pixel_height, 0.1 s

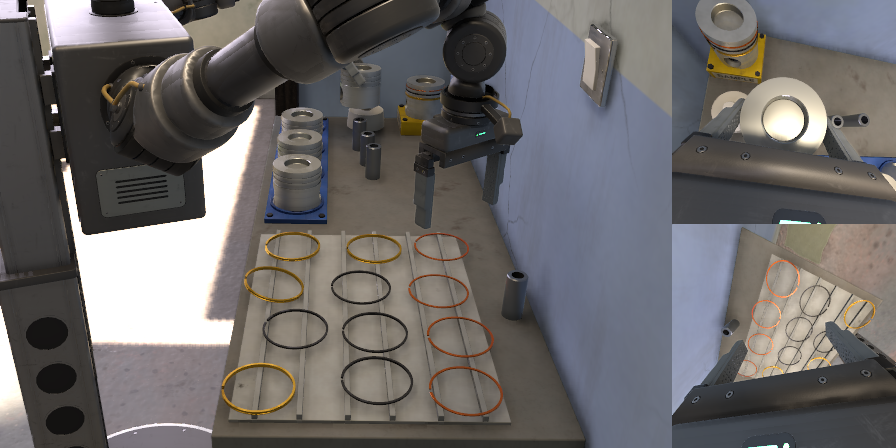R 166 428 852, 0 100 0, -81 0 -59, 110. L 72 532 1761, 60 79 -11, -11 -5 -99, 99. Base. Camera 700, 1 47 88, 100 -2 0

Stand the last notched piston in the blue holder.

R457204271500500500500 L340070170498507501484 B500500500
